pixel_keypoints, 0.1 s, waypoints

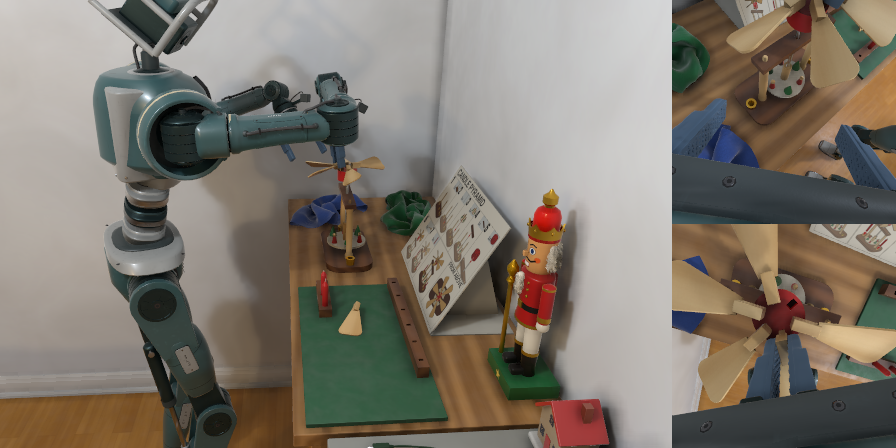R 8 -165 1623, 12 89 44, 58 29 -76, 10. L -83 -208 1762, 45 88 -16, -73 26 -63, 110. Base. Camera 773, 1 -92 -40

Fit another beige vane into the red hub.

R501347502501410500505413504 L453340500453399500487386500 B500500500
